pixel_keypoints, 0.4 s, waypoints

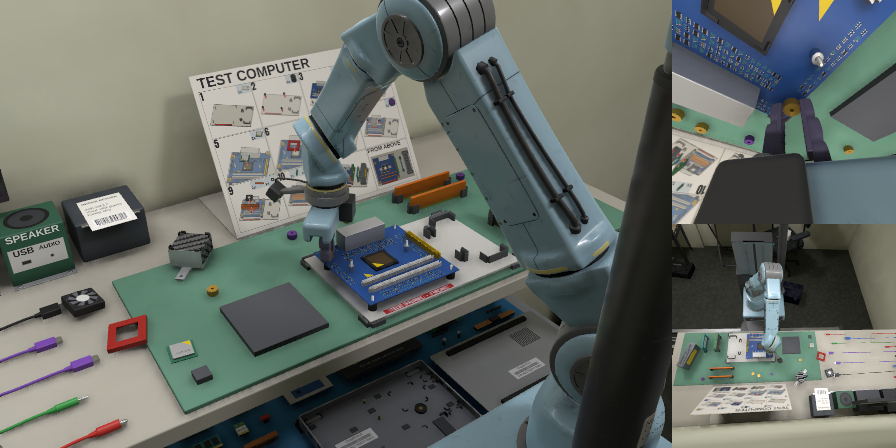R -12 38 1077, 2 86 50, -20 50 -84, 16. Base. Camera 625, -2 -86 -50

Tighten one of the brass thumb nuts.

R489435500495522504488544496
